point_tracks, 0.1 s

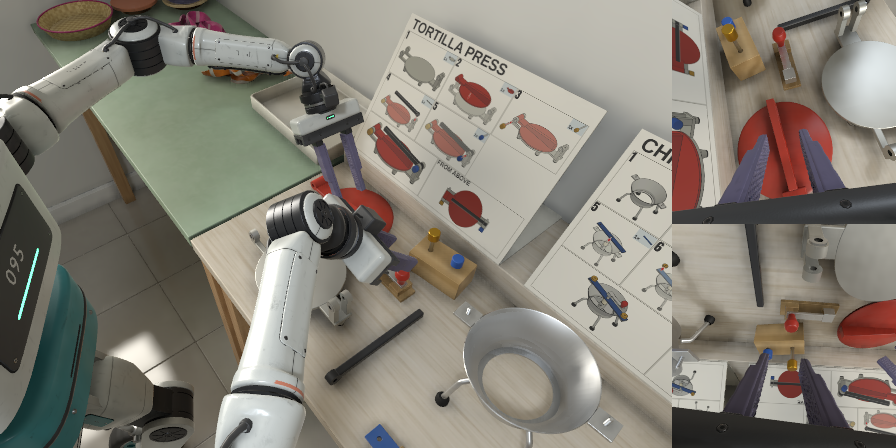R 98 45 755, 54 18 82, -55 -66 51, 42. L 25 -70 950, 30 88 38, -86 42 -29, 42. Base. Camera 742, 0 -67 -74
0: (359.1, 239.8, 0.657)
1: (409.2, 264.9, 0.739)
2: (385.1, 238.2, 0.771)
10: (329.3, 131.4, 0.905)
11: (334.1, 194.5, 0.941)
12: (360.5, 182.2, 0.959)
base: (0.000, 0.000, 0.000)

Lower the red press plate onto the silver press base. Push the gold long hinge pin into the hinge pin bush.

0: (375.4, 233.5, 0.702)
1: (428.1, 248.5, 0.779)
2: (402.9, 225.5, 0.812)
10: (330.9, 137.0, 0.928)
11: (337.9, 198.8, 0.958)
12: (361.7, 185.9, 0.982)
